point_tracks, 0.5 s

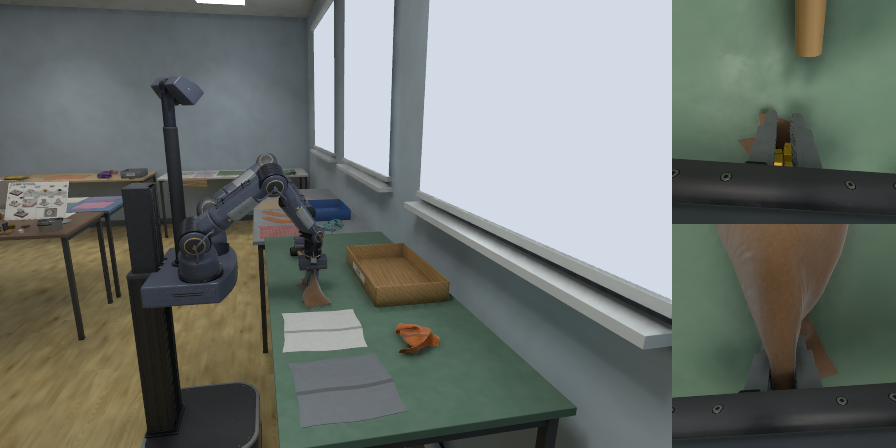R -95 241 1671, -3 92 39, -98 5 -17, 16. L -127 175 1815, 2 100 9, 98 -4 18, 13. Base. Camera 688, 0 -97 -25
0: (311.9, 255.7, 1.624)
1: (316.1, 281.4, 1.675)
2: (307.5, 282.0, 1.668)
10: (305.7, 235.6, 1.805)
11: (310.2, 262.1, 1.818)
12: (302.9, 262.5, 1.812)
base: (0.000, 0.000, 0.000)

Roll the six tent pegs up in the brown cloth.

0: (311.9, 255.6, 1.624)
1: (315.7, 281.3, 1.674)
2: (307.8, 281.9, 1.668)
10: (306.3, 237.5, 1.785)
11: (310.2, 263.9, 1.806)
12: (303.6, 264.3, 1.801)
